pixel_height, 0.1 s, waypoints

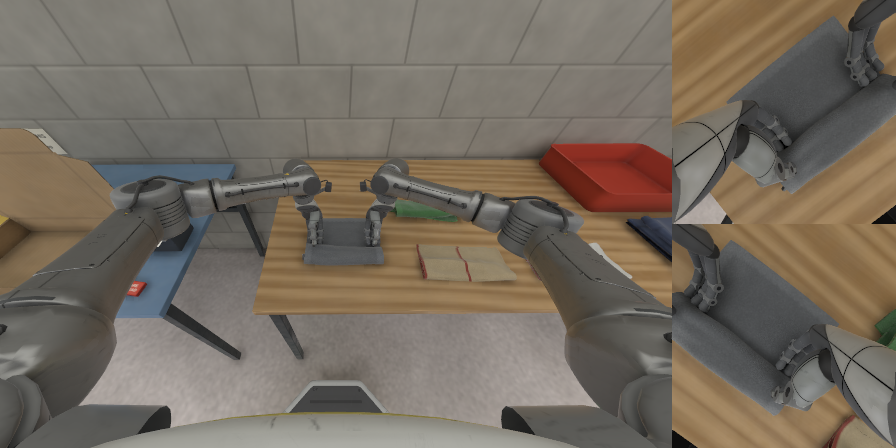R 122 602 449, -7 65 -76, -12 75 65, 27, tips 15 29 134, 25 72 135, 6 72 135, -11 72 131. L -66 604 449, 6 65 -76, -13 -75 -65, 27, tips 15 -29 134, 25 -72 135, 6 -72 136, -12 -72 131. Base. Head 0 49. Camera 644, 0 75 66, 100 0 0

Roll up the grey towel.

R371238044511501500499t500500500i500500500m500500500r500500500 L315238043511498499501t500501500i500500500m500501500r500500500 B500500500 E496499
